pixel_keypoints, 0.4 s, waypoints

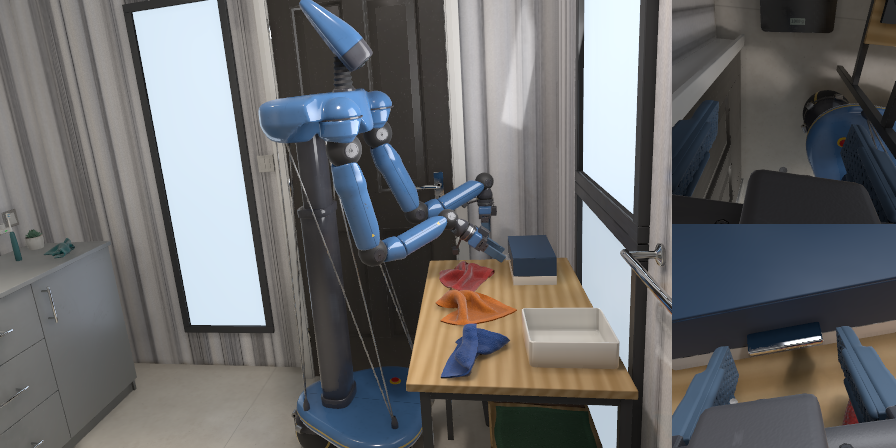R 588 107 1924, 83 55 -5, -24 27 -93, 76. L 643 37 2303, 10 96 25, -32 27 -91, 94. Base. Camera 712, -11 -96 -25

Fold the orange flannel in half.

R636491493658525495657535501 L647471500 B500500500
